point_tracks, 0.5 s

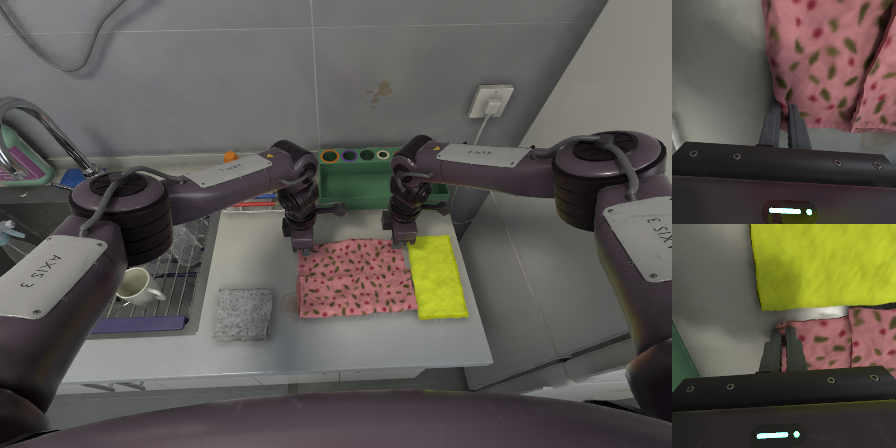R 152 47 821, 0 59 80, 5 80 -59, 5. L -76 62 811, 0 60 80, 5 80 -59, 8. Base. Camera 721, 0 -56 -83
0: (402.6, 212.3, 0.725)
1: (393.8, 237.4, 0.829)
2: (395.4, 245.6, 0.814)
10: (300.9, 219.0, 0.714)
11: (305.0, 252.5, 0.802)
12: (305.0, 243.0, 0.819)
base: (0.000, 0.000, 0.000)

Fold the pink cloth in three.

0: (404.0, 211.5, 0.709)
1: (394.8, 236.2, 0.814)
2: (396.1, 243.5, 0.802)
10: (300.0, 217.9, 0.699)
11: (304.4, 250.6, 0.791)
12: (304.3, 241.3, 0.806)
